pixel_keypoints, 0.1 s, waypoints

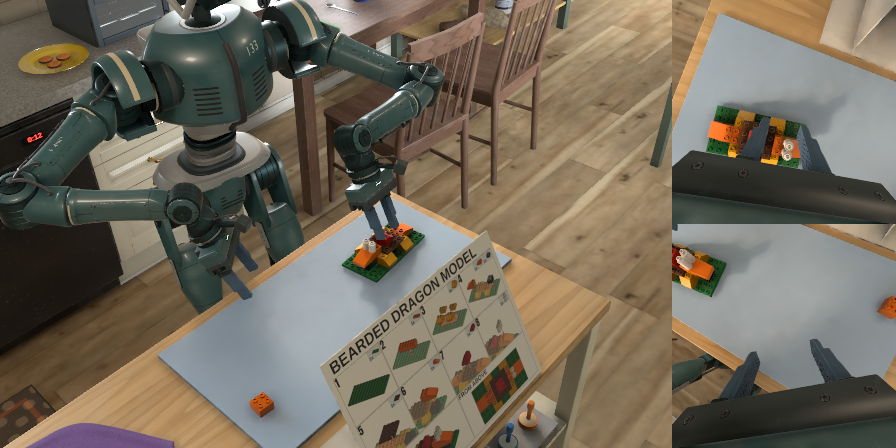R -173 108 1439, 49 70 52, -5 62 -78, 71. L 108 9 1556, 36 86 36, -61 51 -61, 39. Base. Camera 1088, -4 -79 -62

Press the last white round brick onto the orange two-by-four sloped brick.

R377518500 L564413488572503484593475493 B500500500
